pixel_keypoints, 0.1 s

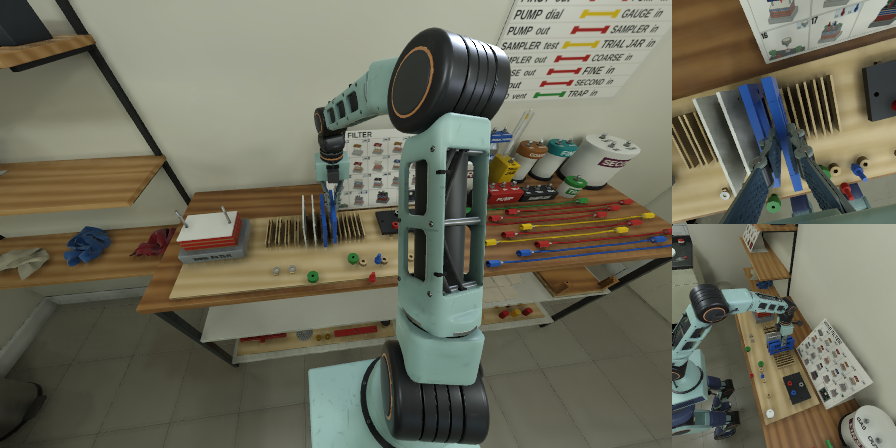R -12 -62 754, 0 68 73, 99 -8 8, 10. Base. Camera 638, 0 -69 -73

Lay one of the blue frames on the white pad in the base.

R494407449492457456498456455 B500500500
